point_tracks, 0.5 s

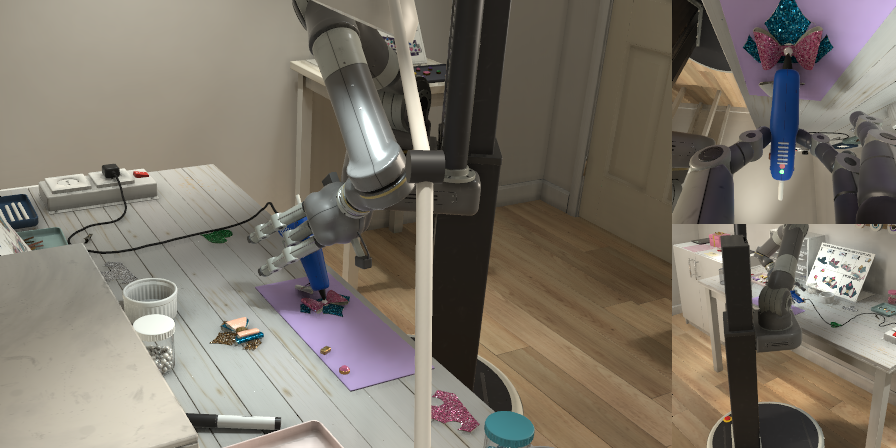R -46 32 1512, -41 38 83, -85 17 -50, 28, tips 0 -27 175, 30 95 177, 0 24 178, -30 95 176. Base. Camera 1478, 4 -92 -39
0: (337.1, 214.6, 1.413)
1: (320.6, 238.6, 1.524)
2: (296.9, 243.6, 1.500)
3: (0.000, -0.027, 0.175)
4: (0.030, 0.095, 0.177)
5: (0.000, 0.024, 0.178)
6: (-0.030, 0.095, 0.176)
base: (0.000, 0.000, 0.000)

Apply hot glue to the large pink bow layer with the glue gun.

0: (335.4, 202.5, 1.405)
1: (316.1, 228.5, 1.514)
2: (299.6, 231.9, 1.497)
3: (0.000, -0.005, 0.168)
4: (0.030, 0.095, 0.176)
5: (0.000, -0.009, 0.162)
